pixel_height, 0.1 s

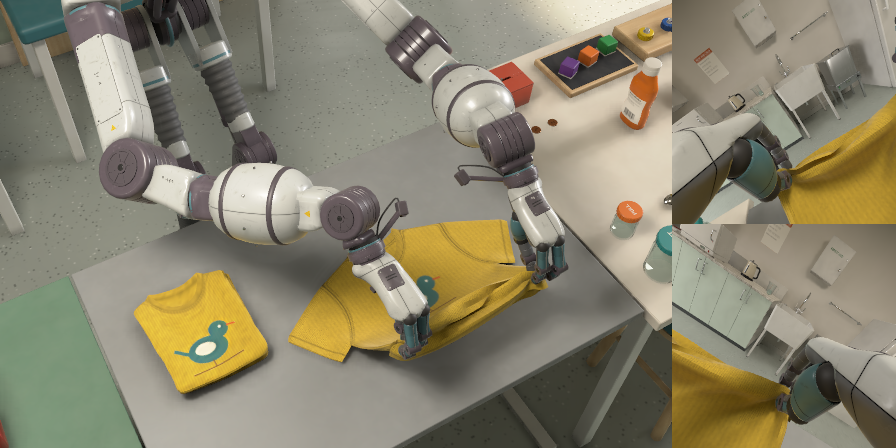R 118 1267 748, 12 97 -22, 48 -25 -84, 0, tips 23 51 152, 31 71 154, 5 69 153. L 363 1267 896, 12 97 -21, -48 24 84, 0, tips 21 -50 152, 30 -70 154, 6 -68 153. Base. Camera 1432, -1 78 62, 100 1 0

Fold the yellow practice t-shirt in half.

R409332200494499496500t503528487i498480492m501492496 L540261199494500496500t504473488i500519492m500507496 B500500500
